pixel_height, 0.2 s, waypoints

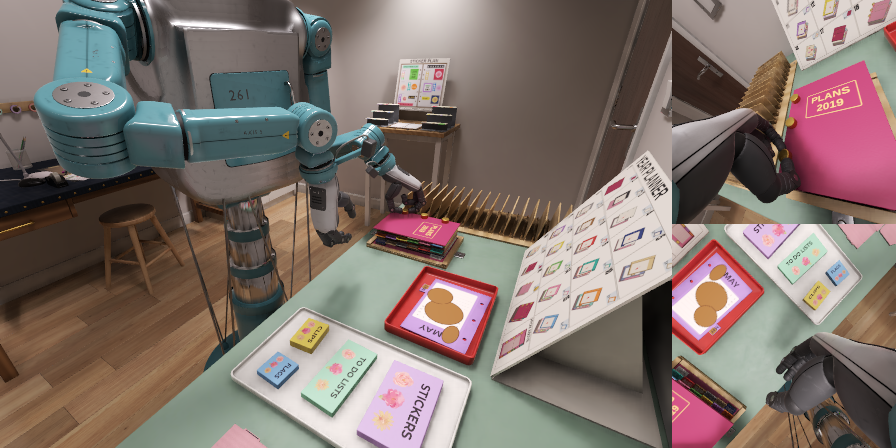R 17 296 605, 42 62 66, -33 79 -52, 30, tips 15 24 125, 21 70 126, 4 69 126. L 178 376 826, 0 100 0, -100 0 -8, 5, tips 18 -32 105, 19 -60 108, 7 -44 71. Base. Camera 427, -1 44 90, 100 2 0

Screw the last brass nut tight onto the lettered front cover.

R347224131t500500500i500499499m500499499 L404213051500541500495t501492497i501510495m500500498 B500500500
